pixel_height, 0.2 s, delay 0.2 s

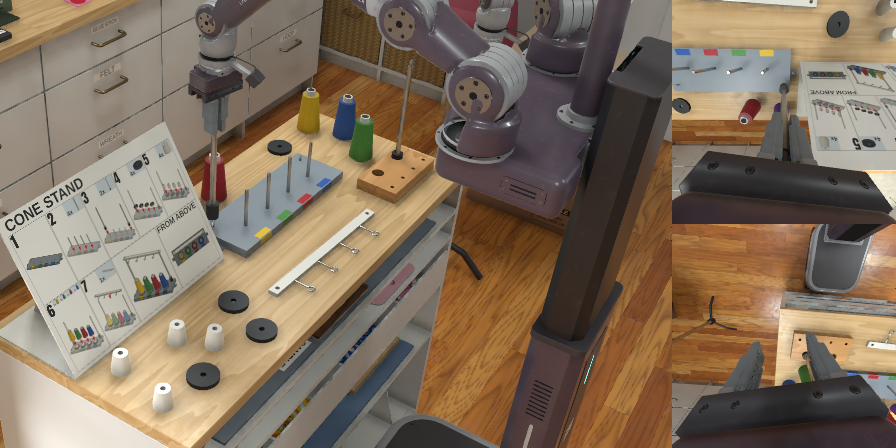R 413 986 1924, 0 100 1, -27 1 -96, 60. L -148 943 1597, -1 100 0, -66 -1 -75, 11. Base. Camera 1188, 5 59 81, 100 -9 0

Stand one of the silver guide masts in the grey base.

R477088202500500500500 L215124245500500500489 B500500500
